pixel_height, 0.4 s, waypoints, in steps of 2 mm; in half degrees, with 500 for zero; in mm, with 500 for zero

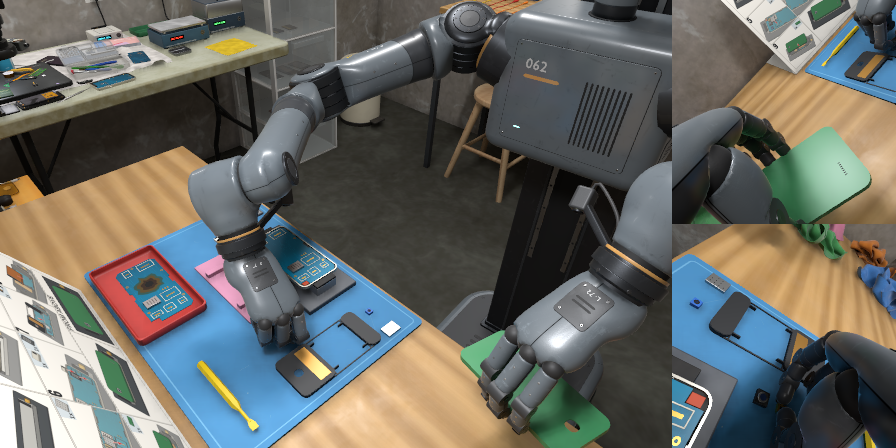R -82 551 462, -4 100 6, 55 7 -83, 0, tips 17 37 108, 25 55 109, 6 44 68, -13 40 60. L 199 444 310, 1 100 0, 89 -1 47, 67, tips 17 -6 124, 27 -90 125, 6 -90 125, -16 -90 121. Camera 1355, 0 61 79, 100 1 0

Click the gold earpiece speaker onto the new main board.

R285301422500501500500t502510495i499491494m500500496r500501497 L528378456500500500485t500487500i502507500m499504500r498502500
